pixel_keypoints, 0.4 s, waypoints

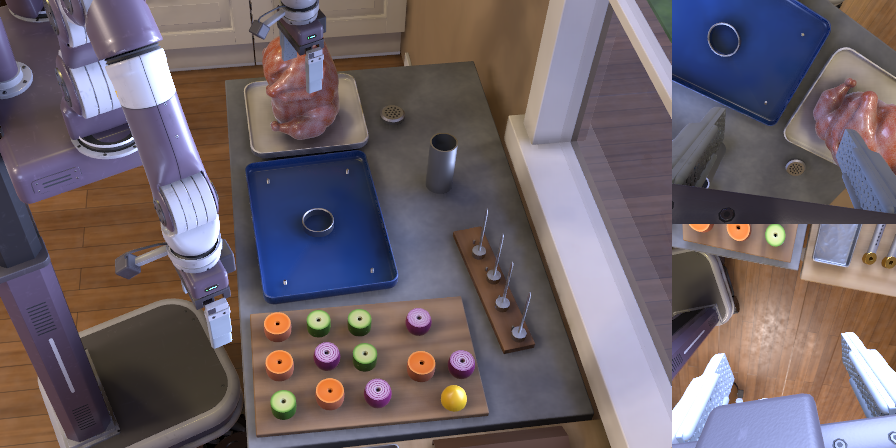R -180 119 1252, 0 65 76, 46 67 -58, 94. L -65 -290 1690, 0 65 76, -46 -67 58, 94. Base. Camera 2195, 0 -65 -76

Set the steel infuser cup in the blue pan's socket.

R358546499354583499385672499 L462189499451242499477294499 B550490437
